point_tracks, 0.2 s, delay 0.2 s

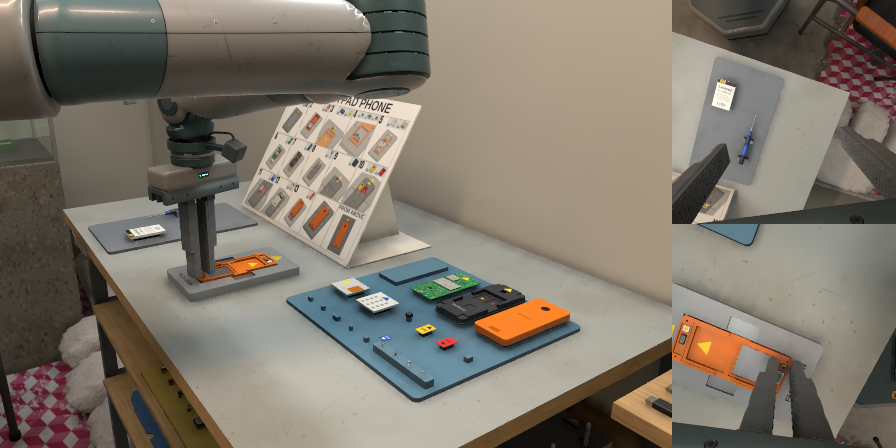R -210 67 916, 0 95 33, -67 24 -70, 14. L -454 -253 1157, -1 94 33, -87 -17 47, 128. Base. Camera 402, 0 -94 -33
0: (194.5, 191.7, 0.877)
1: (209.2, 262.8, 0.928)
2: (190.9, 269.2, 0.904)
10: (95.8, 30.1, 1.118)
11: (78.5, 92.0, 1.191)
12: (130.2, 96.9, 1.122)
base: (0.000, 0.000, 0.000)

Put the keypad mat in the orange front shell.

0: (197.1, 179.6, 0.864)
1: (212.0, 252.4, 0.916)
2: (193.5, 258.6, 0.891)
10: (95.6, 30.1, 1.117)
11: (78.4, 92.0, 1.191)
12: (130.1, 96.9, 1.122)
